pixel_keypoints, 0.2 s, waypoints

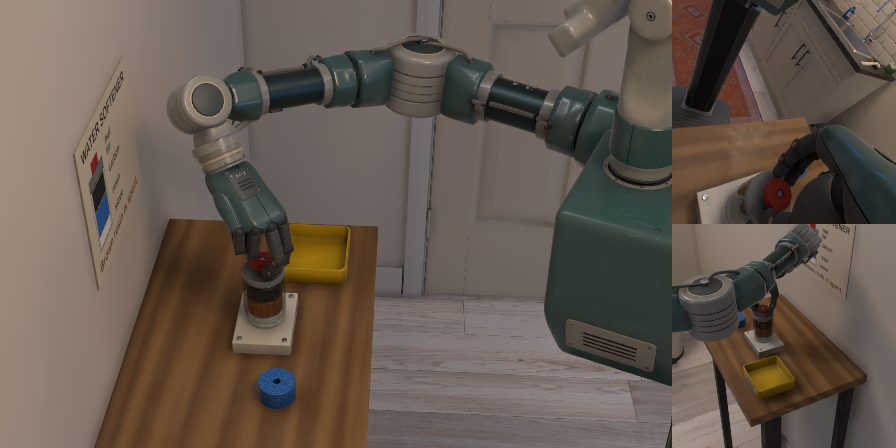R -96 46 1376, 0 80 60, 64 46 -62, 29, tips 14 22 125, 23 67 125, 6 66 124, -10 43 56, -22 42 51. Base. Camera 985, 0 -80 -60

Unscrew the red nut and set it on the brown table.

R423440501425531505431569496t501497500i500505500m500505501r500498503l501499500 B500500500
